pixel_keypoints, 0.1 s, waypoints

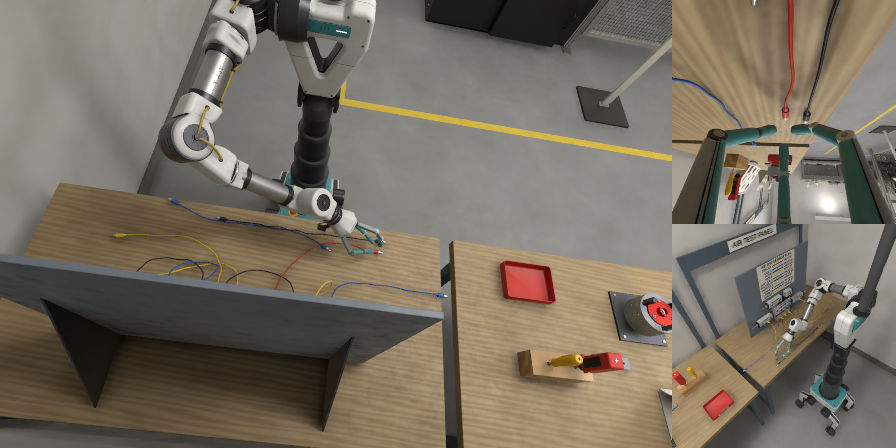R 123 70 1226, 62 45 64, 49 -86 13, 25, tips 0 -19 199, 16 9 199, -16 9 199. Base. Camera 1964, 13 -44 -89

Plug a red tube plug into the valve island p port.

R515506502532541501541519502i500500500m500500500 B500500500
